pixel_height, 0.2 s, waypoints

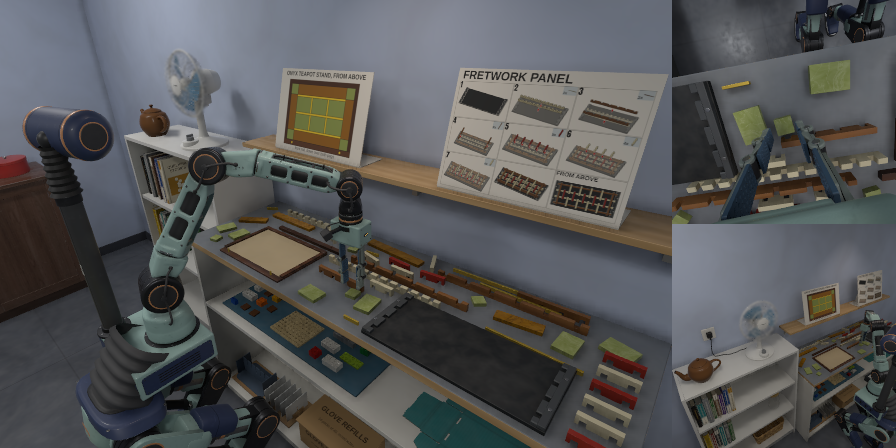R 18 643 974, 0 100 0, -79 0 61, 40. Base. Camera 694, -2 43 90, 100 4 0

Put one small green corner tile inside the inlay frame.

R352277050501500499500 B500500500
